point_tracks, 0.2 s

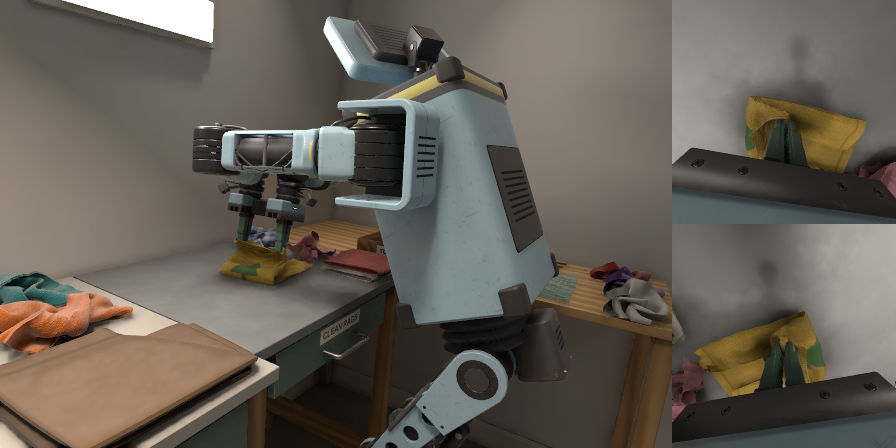R -144 61 1122, -16 99 0, -48 -8 -88, 5. L -255 43 1183, -17 99 -1, 47 9 88, 2. Base. Camera 1192, 7 -98 -19
0: (286.9, 201.0, 1.122)
1: (282.3, 246.8, 1.133)
2: (276.5, 246.5, 1.110)
10: (249.2, 195.6, 1.184)
11: (244.5, 239.0, 1.193)
12: (239.1, 238.5, 1.173)
base: (0.000, 0.000, 0.000)

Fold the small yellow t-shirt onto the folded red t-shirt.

0: (291.4, 201.1, 1.141)
1: (285.5, 246.3, 1.145)
2: (280.2, 245.5, 1.123)
10: (254.0, 195.8, 1.201)
11: (247.9, 238.6, 1.205)
12: (242.6, 237.7, 1.184)
